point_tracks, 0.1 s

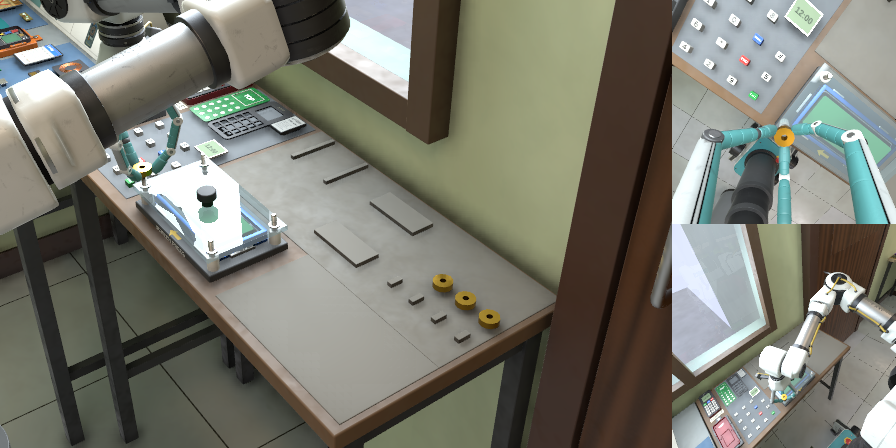R -282 -82 1310, 0 81 59, 68 43 -59, 22, tips 0 -16 199, 16 9 199, -15 9 199. Base. Camera 782, 1 -81 -59
0: (129.9, 92.9, 1.239)
1: (132.9, 160.9, 1.322)
2: (148.9, 172.3, 1.298)
3: (0.000, -0.016, 0.199)
4: (0.016, 0.009, 0.199)
5: (-0.015, 0.009, 0.199)
base: (0.000, 0.000, 0.000)

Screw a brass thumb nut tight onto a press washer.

0: (130.6, 95.7, 1.242)
1: (136.6, 165.5, 1.321)
2: (146.9, 172.8, 1.305)
3: (0.000, -0.005, 0.196)
4: (0.004, 0.001, 0.194)
5: (-0.003, 0.001, 0.194)
